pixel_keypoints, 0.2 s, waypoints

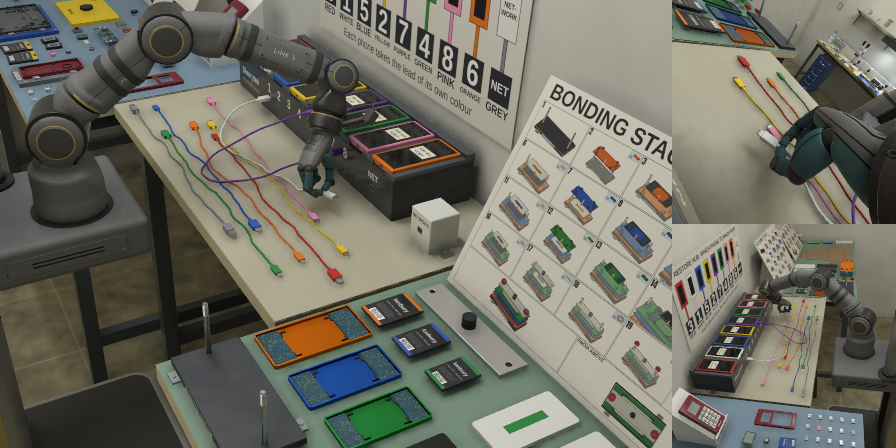R -27 -53 1524, 17 88 44, -67 43 -60, 0, tips 15 31 90, 16 43 91, 5 38 53. Base. Camera 802, 2 -84 -54

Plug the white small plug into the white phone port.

R472365500488452500481459500t501510495i502491495m500500500 B498520500
